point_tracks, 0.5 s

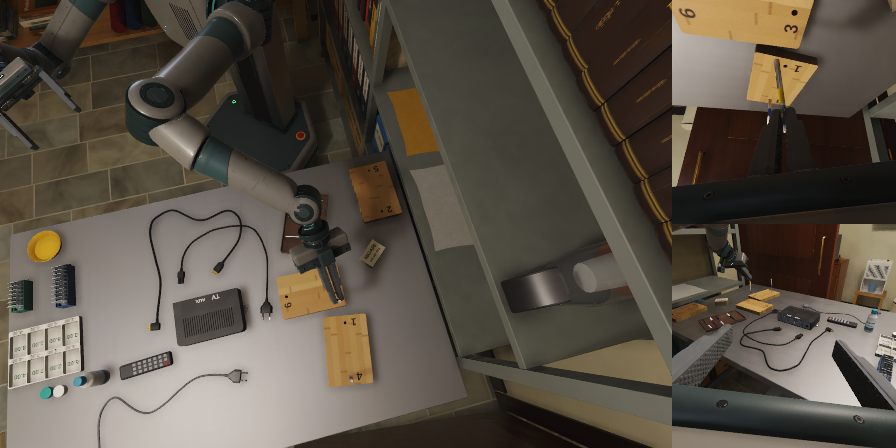R -705 -245 895, 70 72 3, -71 70 -7, 128. L 1 178 885, 26 85 47, 88 -41 25, 7. Base. Camera 1053, 0 -29 -96
0: (17.3, 89.7, 0.892)
1: (74.7, 104.7, 0.901)
2: (28.9, 144.9, 0.890)
10: (321.8, 256.1, 0.828)
11: (340.0, 292.7, 0.888)
12: (330.5, 297.7, 0.881)
base: (0.000, 0.000, 0.000)

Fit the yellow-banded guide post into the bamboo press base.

0: (17.4, 89.8, 0.893)
1: (74.7, 104.7, 0.901)
2: (28.9, 145.0, 0.890)
10: (329.5, 271.5, 0.871)
11: (347.0, 313.0, 0.901)
12: (339.5, 315.7, 0.899)
